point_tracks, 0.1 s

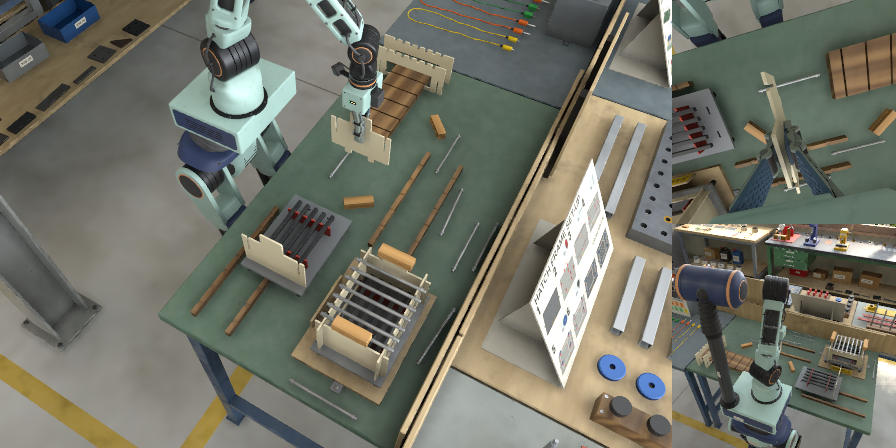R 64 -230 1462, 1 55 83, 50 -72 48, 3. Base. Camera 1231, 0 -58 -82
0: (361.0, 99.0, 1.362)
1: (357.6, 136.3, 1.456)
2: (361.9, 130.4, 1.468)
base: (0.000, 0.000, 0.000)

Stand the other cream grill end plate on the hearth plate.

0: (349.9, 112.4, 1.332)
1: (347.4, 149.2, 1.427)
2: (351.3, 143.9, 1.437)
